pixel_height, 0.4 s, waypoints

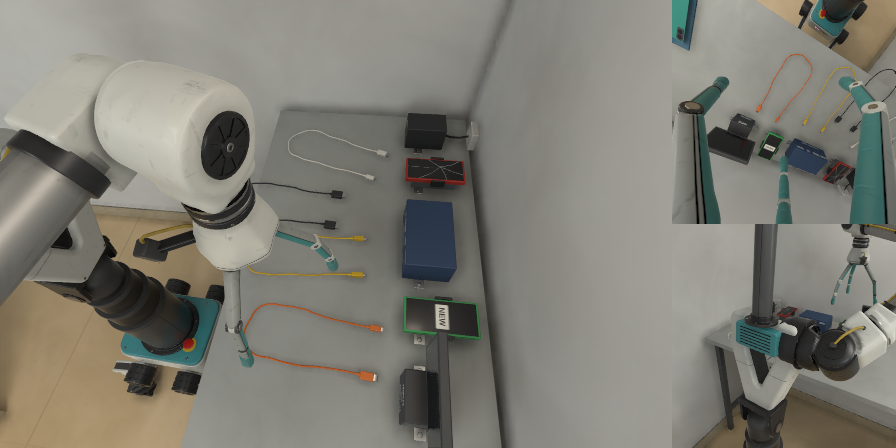R -111 460 187, 0 100 0, 16 0 99, 175, tips 0 -96 200, 83 48 200, -83 48 200. Base. Camera 781, -3 84 53, 100 3 0

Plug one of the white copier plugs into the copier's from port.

R275283303493490497485t500512500i490494500m510494500
